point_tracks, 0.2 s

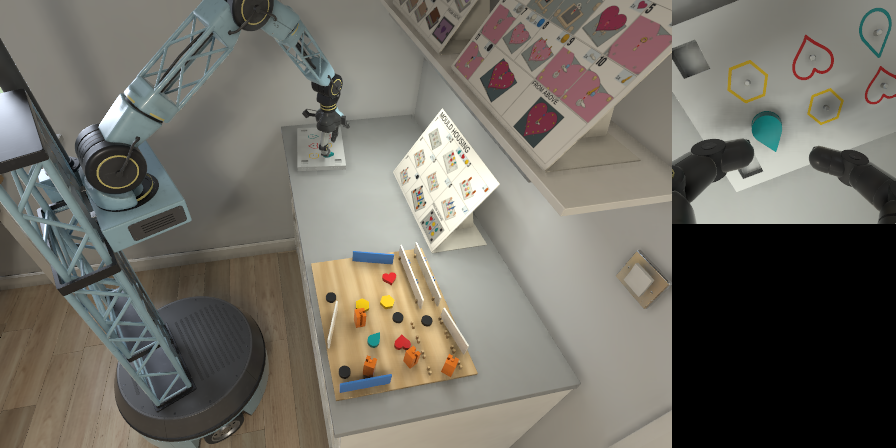R -21 -311 1573, 4 62 78, 32 -75 58, 49, tips 0 -39 162, 30 125 156, 0 33 160, -30 125 157. Camera 966, 1 -70 -71
0: (328.3, 120.0, 1.478)
1: (326.8, 150.4, 1.553)
2: (332.6, 139.5, 1.592)
3: (0.000, -0.039, 0.162)
4: (0.030, 0.125, 0.156)
5: (0.000, 0.033, 0.160)
6: (-0.030, 0.125, 0.157)

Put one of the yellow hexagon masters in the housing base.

0: (330.7, 124.3, 1.434)
1: (329.3, 155.2, 1.509)
2: (333.9, 144.2, 1.547)
3: (0.000, -0.036, 0.159)
4: (0.030, 0.126, 0.156)
